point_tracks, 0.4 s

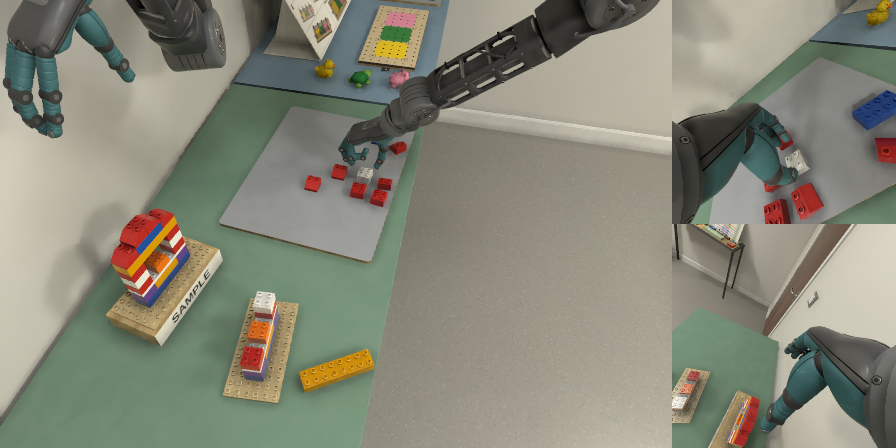R -288 -147 550, 0 64 77, -47 68 -56, 96, tips 15 -12 123, 21 106 124, 4 106 125, -13 107 122. L 67 -146 1086, 0 65 76, 94 25 -22, 43, tips 15 -18 124, 23 -76 126, 7 -76 125, -10 -40 66. Base. Camera 800, 0 -64 -77
0: (39.1, -7.3, 0.458)
1: (125.0, 72.6, 0.583)
2: (48.5, 124.7, 0.517)
3: (0.015, -0.012, 0.123)
4: (0.021, 0.106, 0.124)
5: (0.004, 0.106, 0.125)
6: (-0.013, 0.107, 0.122)
10: (366.5, 117.4, 0.995)
11: (377.1, 163.0, 1.079)
12: (351.1, 157.0, 1.093)
13: (0.015, -0.018, 0.124)
14: (0.023, -0.076, 0.126)
15: (0.007, -0.076, 0.125)
16: (-0.010, -0.040, 0.066)
base: (0.000, 0.000, 0.000)

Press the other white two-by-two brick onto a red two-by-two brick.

0: (39.1, -7.6, 0.458)
1: (125.0, 72.4, 0.582)
2: (48.5, 124.6, 0.517)
10: (366.8, 125.5, 1.009)
11: (377.3, 169.8, 1.094)
12: (351.5, 163.9, 1.107)
15: (0.007, -0.075, 0.125)
